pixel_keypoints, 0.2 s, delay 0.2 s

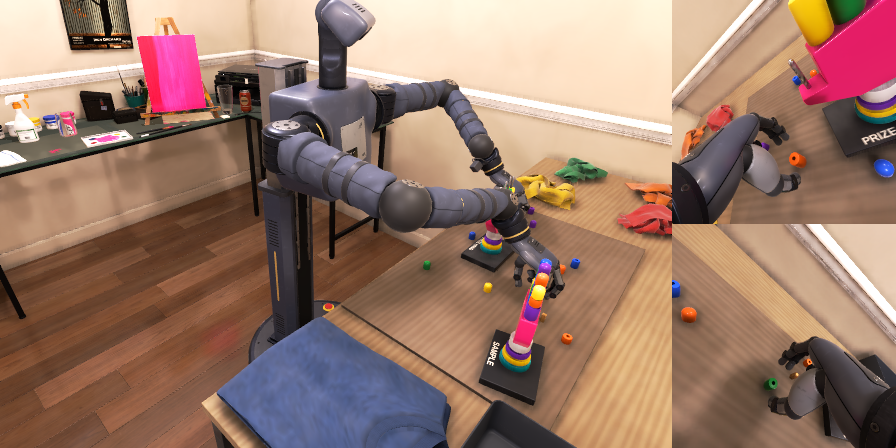R 468 149 976, 3 88 48, 78 28 -56, 50, tips 14 14 124, 24 79 126, 7 79 126, -10 41 66, -22 39 60. L 519 -30 1265, 3 88 48, -84 -24 49, 52, tips 15 -13 124, 24 -80 125, 7 -80 125, -10 -40 66, -21 -39 59. Base. Camera 1458, 1 -86 -51

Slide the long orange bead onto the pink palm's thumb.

R706527501681584499709598503t500501500m500500500l500500500 L674431501656481499677488503t500495500i500504500m500504500r500500499l499500500
